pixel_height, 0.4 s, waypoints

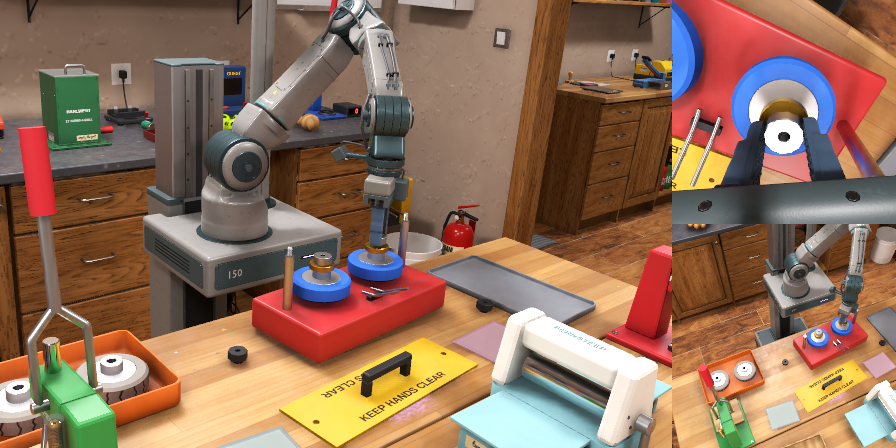R 108 455 1244, 0 100 0, 26 0 96, 31. Base. Camera 599, 2 33 94, 100 -7 0

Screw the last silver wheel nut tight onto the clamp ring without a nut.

R377235143500502500511 B500500500
